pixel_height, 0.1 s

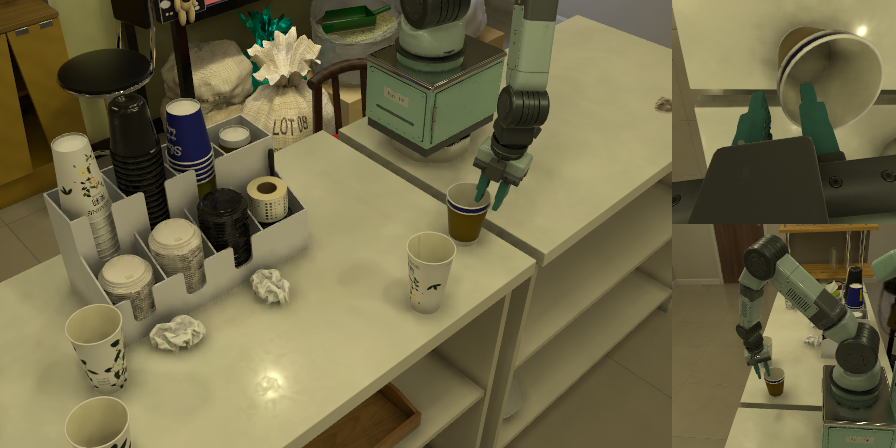R 306 911 1194, -13 99 8, -83 -15 53, 28. Camera 1032, 0 63 77, 100 0 0

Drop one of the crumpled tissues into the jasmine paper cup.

R484189147498502504533
